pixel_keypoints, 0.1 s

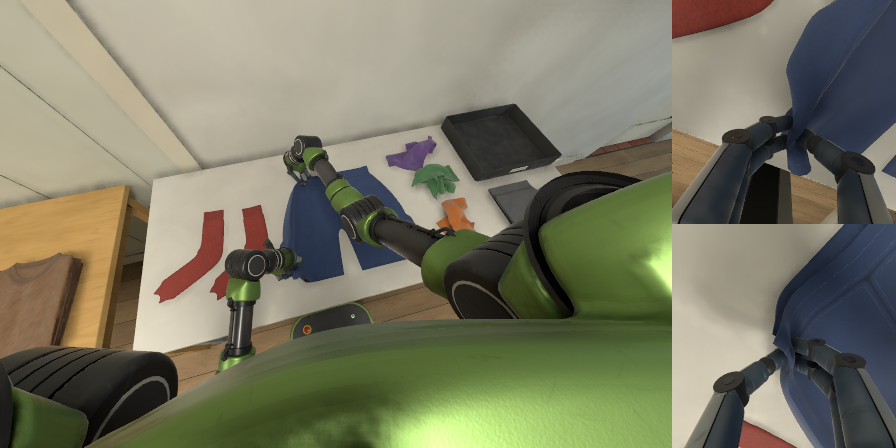R -159 -188 969, 0 44 90, 90 39 -19, 1, tips 0 -4 145, 12 15 147, -12 14 147. L -159 160 758, -1 44 90, 82 -51 26, 0, tips 0 18 144, 12 1 145, -12 1 144. Base. Camera 845, 0 -44 -90

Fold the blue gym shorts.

R460400485463428485466430487t500523486i500480491m500478490 L449546461459560467454565467t500479490i500516491m500512494 B500500500
